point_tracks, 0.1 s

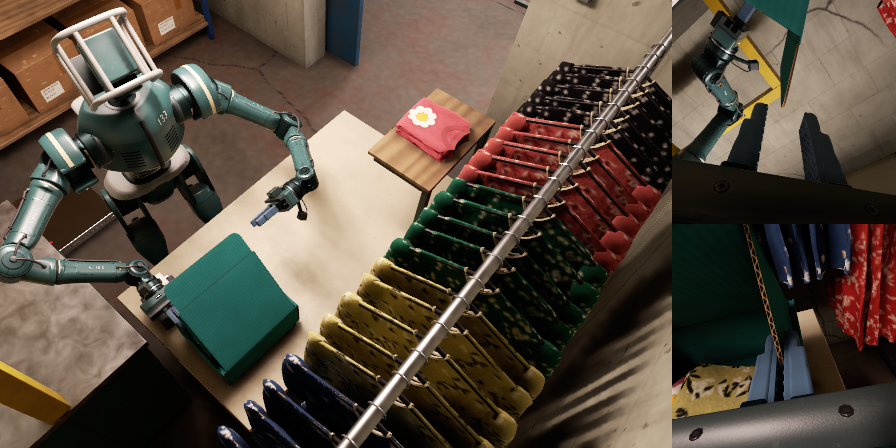R -424 284 1385, 71 69 -14, -68 61 -41, 3. L -225 -6 1420, -66 62 -42, 51 -3 -86, 30. Base. Camera 1501, 3 -54 -84
0: (155.7, 293.8, 1.401)
1: (187.1, 321.5, 1.389)
2: (180.5, 327.2, 1.380)
10: (286.1, 195.7, 1.470)
11: (260.1, 220.5, 1.399)
12: (253.6, 221.1, 1.441)
base: (0.000, 0.000, 0.000)

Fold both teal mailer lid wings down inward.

0: (147.5, 286.5, 1.390)
1: (181.8, 312.5, 1.389)
2: (171.3, 321.8, 1.374)
10: (285.8, 195.6, 1.469)
11: (259.5, 220.5, 1.398)
12: (253.1, 220.9, 1.441)
